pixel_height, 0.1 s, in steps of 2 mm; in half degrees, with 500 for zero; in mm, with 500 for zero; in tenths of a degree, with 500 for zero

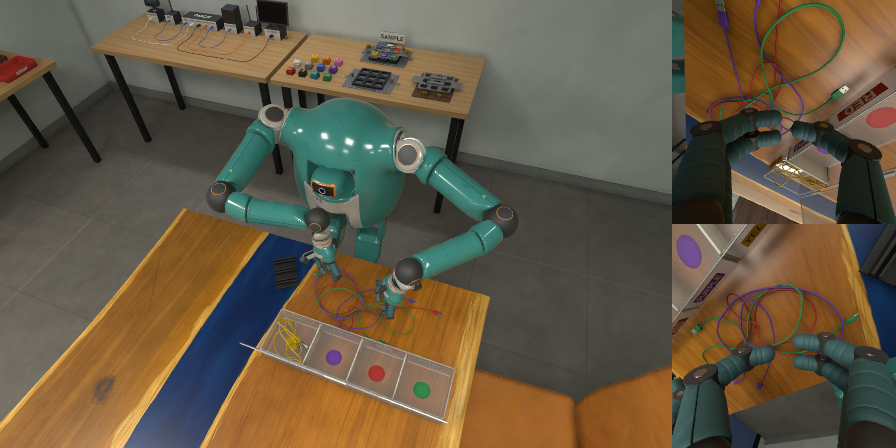R -65 1139 783, 11 98 -15, -55 18 81, 17, tips 0 -18 130, 12 17 131, -12 16 130. L 93 1140 676, -25 95 17, 13 20 -97, 9, tips 0 16 130, 12 -10 131, -12 -10 131. Base. Camera 2017, -3 75 66, 100 4 0

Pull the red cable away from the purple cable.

R336280432501487502499t500501500i500500500m500500500 L389303440493537506491t500495500i500505500m500505500 B500500500
